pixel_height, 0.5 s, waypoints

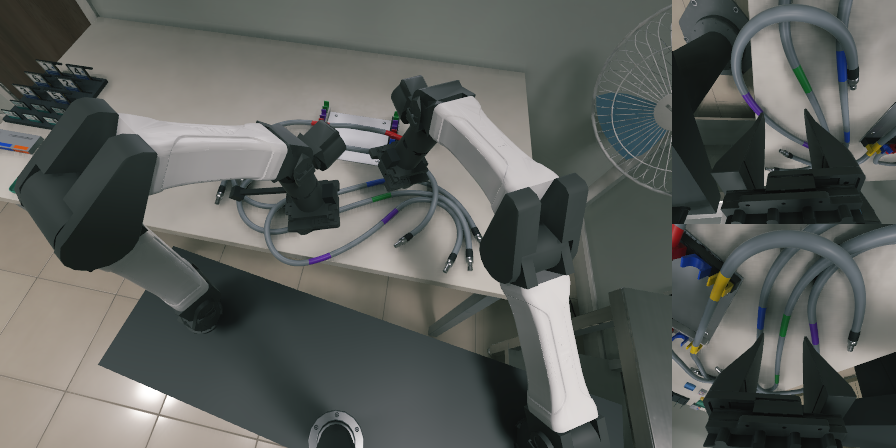R 152 616 446, -26 96 7, 37 17 -91, 49. L -71 620 332, 22 97 5, 0 -5 100, 49. Camera 707, 0 89 46, 100 0 0

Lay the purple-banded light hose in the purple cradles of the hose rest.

R405191064489477490500 L302255057501487497500
